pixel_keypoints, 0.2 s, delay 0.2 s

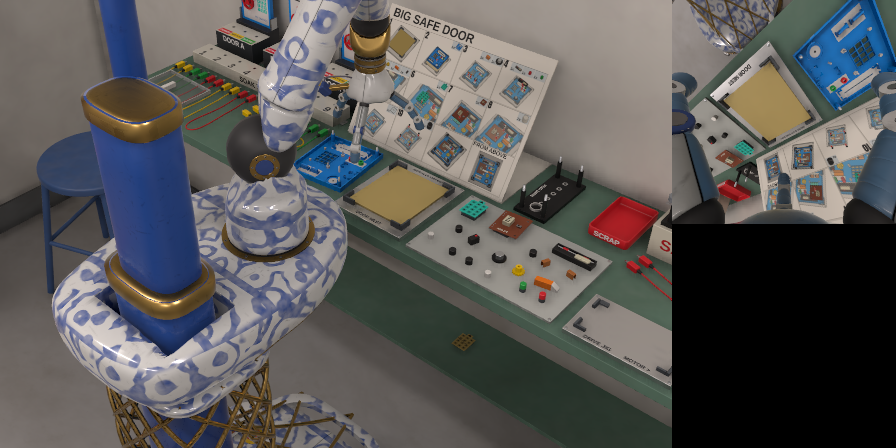R 68 -176 1738, 3 80 61, 33 -58 75, 142, tips 0 -99 135, 86 49 135, -86 49 135. Base. Camera 1061, -2 -79 -61

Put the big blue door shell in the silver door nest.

R503277560483380565524327553t500501500i500500500m500500500 B500500500
